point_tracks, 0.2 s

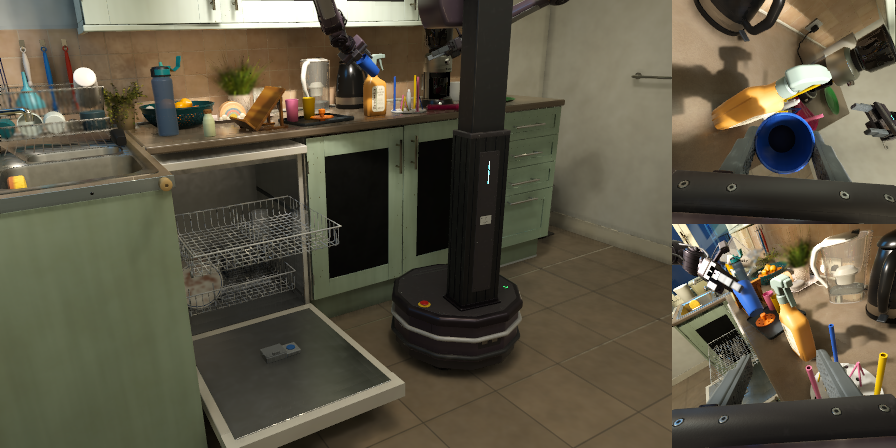R 421 -733 2252, -92 39 1, -3 -10 99, 70. L 117 -672 2140, 53 21 82, 70 -66 -28, 55. Base. Camera 1219, -3 -94 -33
0: (456.9, 43.8, 2.251)
1: (433.9, 52.4, 2.207)
2: (429.3, 56.9, 2.297)
10: (348.6, 46.5, 2.042)
11: (369.7, 54.0, 2.130)
12: (356.9, 67.5, 2.151)
base: (0.000, 0.000, 0.000)

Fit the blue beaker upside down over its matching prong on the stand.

0: (454.1, 43.0, 2.259)
1: (431.5, 48.6, 2.207)
2: (425.8, 53.2, 2.290)
10: (355.1, 45.3, 2.046)
11: (376.6, 48.0, 2.129)
12: (366.1, 62.8, 2.155)
